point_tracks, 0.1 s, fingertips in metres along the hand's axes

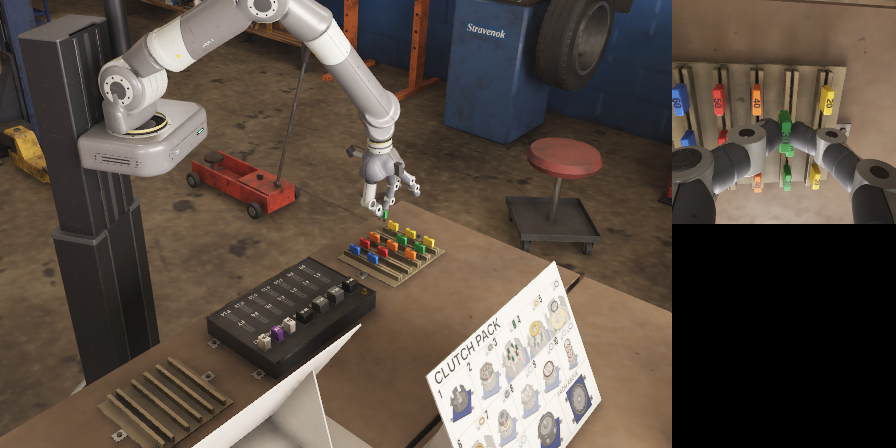R 117 -42 1762, 6 81 58, 66 -47 58, 2, tips 0 -13 175, 30 109 169, 0 12 177, -30 109 168. Base. Camera 983, 2 -86 -52
0: (379.4, 166.6, 1.693)
1: (377.8, 208.5, 1.756)
2: (383.1, 204.7, 1.769)
3 thumb: (0.000, -0.013, 0.175)
4 index: (0.030, 0.109, 0.169)
5 middle: (0.000, 0.012, 0.177)
6 ring: (-0.030, 0.109, 0.168)
base: (0.000, 0.000, 0.000)

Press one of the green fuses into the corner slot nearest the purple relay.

0: (368.2, 170.4, 1.652)
1: (366.8, 213.0, 1.716)
2: (371.8, 209.4, 1.728)
3 thumb: (0.000, 0.011, 0.161)
4 index: (0.030, 0.101, 0.174)
5 middle: (0.000, -0.026, 0.153)
6 ring: (-0.030, 0.102, 0.173)
